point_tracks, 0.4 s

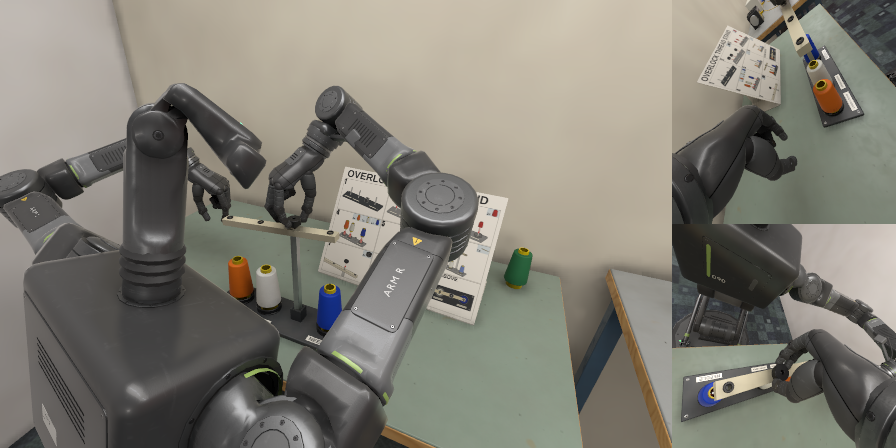R -83 -11 705, -1 88 47, -90 20 -40, 20, tips 15 28 124, 23 62 125, 6 64 125, -10 43 56, -22 42 51. L -313 -18 926, -1 88 47, -98 -9 15, 17, tips 15 -25 124, 15 -70 126, 6 -43 74, -9 -40 66, -21 -39 59. Base. Camera 1333, 1 -88 -47
0: (290.1, 158.5, 0.649)
1: (302.4, 215.3, 0.713)
2: (283.2, 219.2, 0.698)
3: (0.015, 0.028, 0.124)
4: (0.023, 0.062, 0.125)
5: (0.006, 0.064, 0.125)
6: (-0.010, 0.043, 0.056)
7: (-0.022, 0.042, 0.051)
10: (206.8, 171.9, 0.869)
11: (207.6, 215.3, 0.929)
12: (220.8, 216.5, 0.923)
13: (0.015, -0.025, 0.124)
14: (0.015, -0.070, 0.126)
15: (0.006, -0.043, 0.074)
16: (-0.009, -0.040, 0.066)
17: (-0.021, -0.039, 0.059)
base: (0.000, 0.000, 0.000)

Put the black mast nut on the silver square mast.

0: (290.3, 159.0, 0.650)
1: (299.2, 217.0, 0.710)
2: (286.7, 218.5, 0.703)
3: (0.016, 0.044, 0.119)
4: (0.022, 0.054, 0.123)
5: (0.006, 0.058, 0.123)
6: (-0.010, 0.044, 0.055)
7: (-0.021, 0.042, 0.051)
10: (206.9, 172.0, 0.869)
11: (207.7, 215.3, 0.929)
12: (220.8, 216.6, 0.923)
13: (0.015, -0.024, 0.124)
14: (0.015, -0.069, 0.125)
15: (0.006, -0.044, 0.074)
16: (-0.010, -0.040, 0.065)
